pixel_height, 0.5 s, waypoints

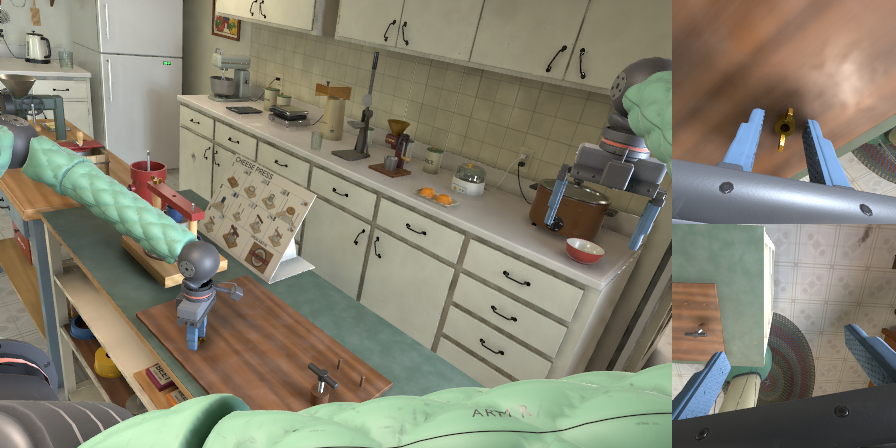R 435 234 639, 0 100 0, 88 0 -48, 110. L -221 722 858, 0 100 0, -11 0 -99, 38. Base. Camera 749, 6 41 91, 99 -15 0

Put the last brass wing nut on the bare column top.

R590227515500500500500 L196337026499502500462 B500500500
